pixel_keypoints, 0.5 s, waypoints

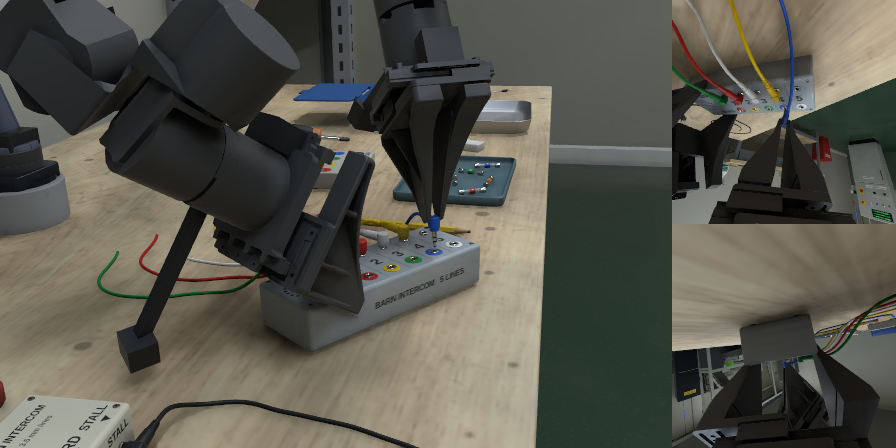R -10 48 573, 66 33 67, -62 -26 74, 65. L 77 -14 615, 16 97 -20, 97 -12 21, 8. Camera 272, -4 -94 -34

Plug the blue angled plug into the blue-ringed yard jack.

R362515500516617507457569494 L568274500605476499582480502
